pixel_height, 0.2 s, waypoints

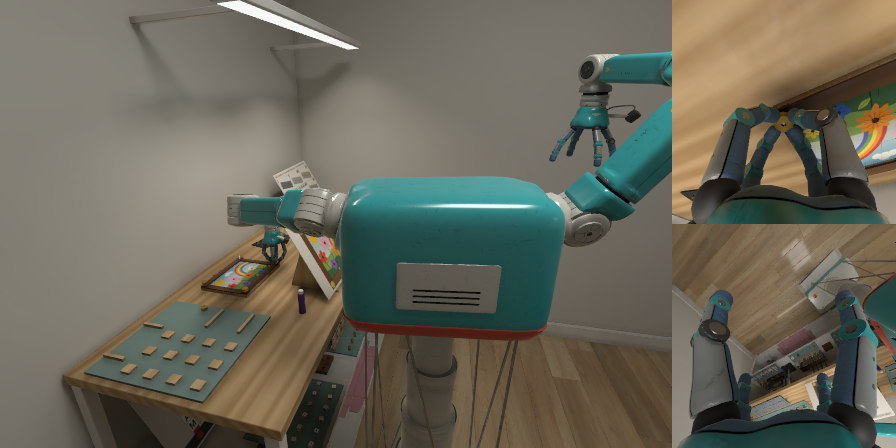R 646 189 943, 0 100 0, -99 0 14, 126, tips 0 -73 123, 72 0 123, 0 72 123, -72 0 123. L -268 617 1279, 0 100 -1, 0 -1 -100, 16, tips 0 15 122, 15 0 122, 0 -15 122, -15 0 121. Base. Camera 654, -1 35 94, 100 4 0

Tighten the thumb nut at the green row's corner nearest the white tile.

R582156465i500500500r500500500 L274258038500491500499t500501501r499500501 B500500500
